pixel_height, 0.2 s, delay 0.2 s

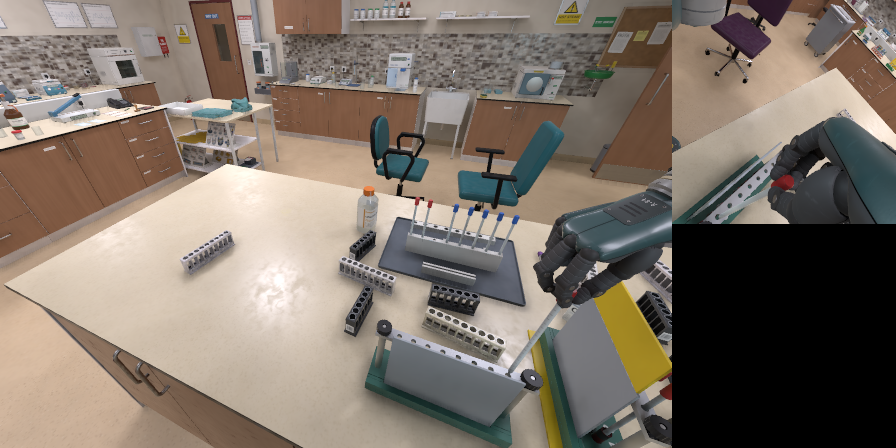R 300 275 227, -5 100 -3, -100 -5 1, 4, tips 16 40 123, 22 59 124, 3 58 121, -10 40 66, -21 39 59. Base. Head -29 35. Camera 655, 0 58 81, 100 0 0

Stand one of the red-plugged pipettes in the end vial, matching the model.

R567299370500500500496t500510496i499495498m501496498r500500500l500500500 B500500500 E501499
